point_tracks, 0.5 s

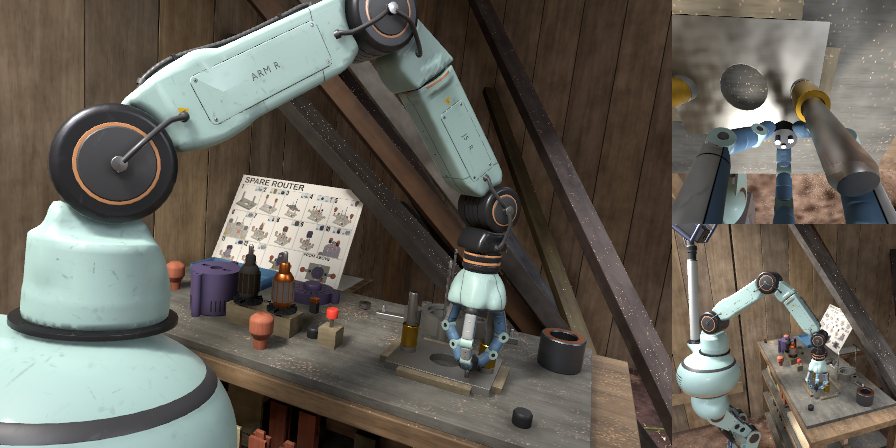R 221 222 868, -9 99 13, 58 15 -80, 23, tips 0 -19 146, 17 10 145, -18 10 146. Base. Camera 422, 9 -98 -18
0: (477.4, 286.4, 0.853)
1: (458.3, 352.2, 0.885)
2: (478.9, 361.6, 0.851)
3: (0.000, -0.019, 0.146)
4: (0.017, 0.010, 0.145)
5: (-0.018, 0.010, 0.146)
base: (0.000, 0.000, 0.000)

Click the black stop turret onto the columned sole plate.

0: (476.1, 294.6, 0.856)
1: (460.5, 361.5, 0.882)
2: (473.9, 367.9, 0.860)
3: (0.000, -0.008, 0.141)
4: (0.002, 0.002, 0.138)
5: (-0.002, 0.001, 0.137)
